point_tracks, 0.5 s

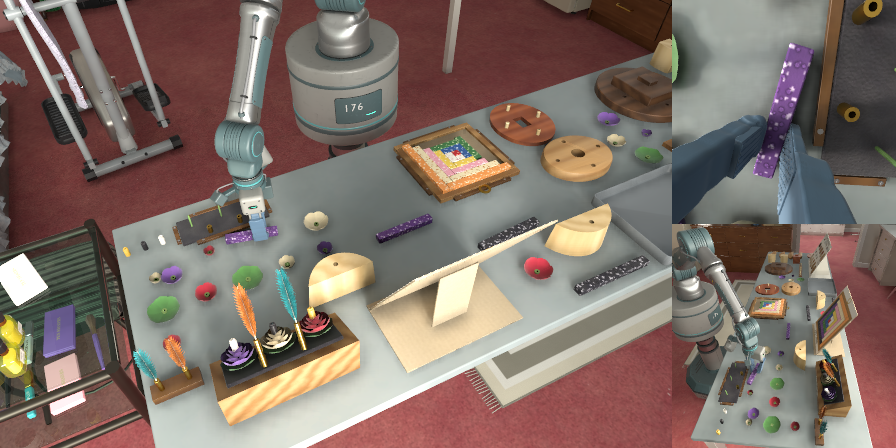R -176 10 1163, 5 69 72, -20 -70 68, 18. Base. Camera 860, -5 -68 -73
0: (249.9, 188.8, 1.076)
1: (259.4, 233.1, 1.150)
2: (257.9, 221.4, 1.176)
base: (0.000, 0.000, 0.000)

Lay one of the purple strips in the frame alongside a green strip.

0: (268.1, 163.2, 1.063)
1: (276.6, 209.0, 1.138)
2: (274.7, 199.4, 1.160)
